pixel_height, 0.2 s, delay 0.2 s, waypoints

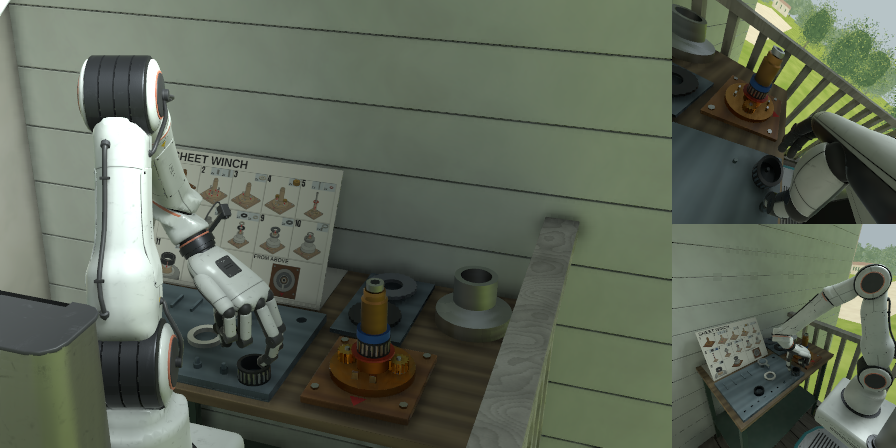R -156 866 1360, 2 100 0, 82 -1 -58, 74, tips 21 19 177, 34 114 178, 9 114 178, -14 57 94, -31 56 84. Base. Camera 952, 0 42 91, 100 -1 0

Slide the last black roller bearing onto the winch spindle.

R243346082500500502501t500501500i500500500m500499500r500500499l500500500 B501500500
